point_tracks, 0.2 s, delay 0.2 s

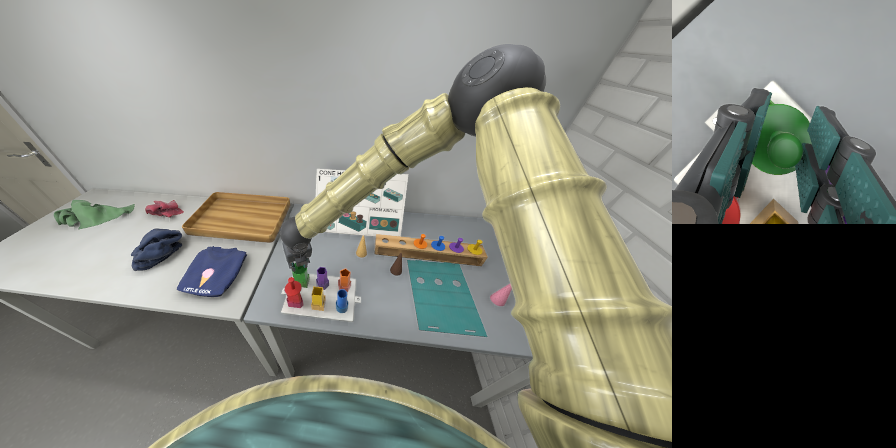R -136 134 801, -13 48 87, 93 -25 28, 31. Base. Camera 1569, 0 -75 -66
0: (296.5, 247.7, 0.697)
1: (290.0, 262.6, 0.794)
2: (304.0, 258.4, 0.809)
base: (0.000, 0.000, 0.000)

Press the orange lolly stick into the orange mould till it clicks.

0: (296.1, 246.0, 0.693)
1: (288.1, 261.8, 0.788)
2: (305.1, 256.7, 0.806)
